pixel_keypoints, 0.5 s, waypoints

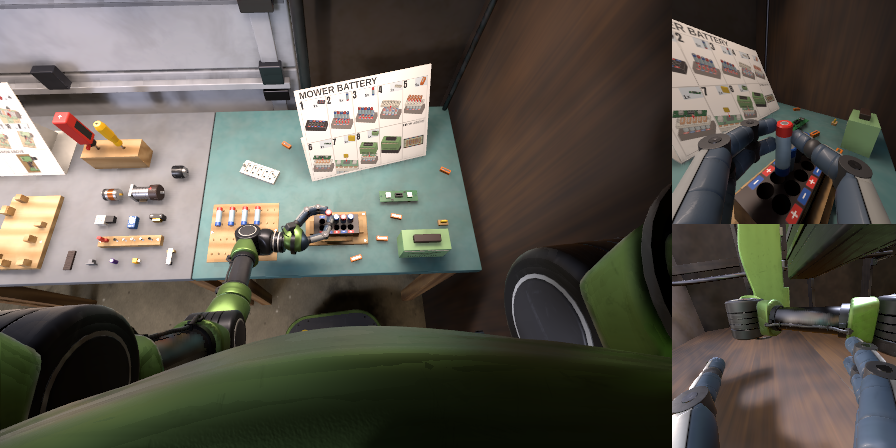R 229 248 459, 3 -25 -97, 9 97 -24, 126, tips 0 -75 146, 12 74 147, -12 74 147. L -27 -25 901, 80 -56 22, 60 74 -30, 13, tips 0 15 144, 12 -16 145, -12 -14 146. Base. Head -7 68. Camera 1794, 0 -37 -93

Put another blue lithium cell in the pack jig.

R617718500640668500661826500t500500500i500500500m500500500 L457521508492490514488483508t500492497i500505498m500510496 B500500500 E500500
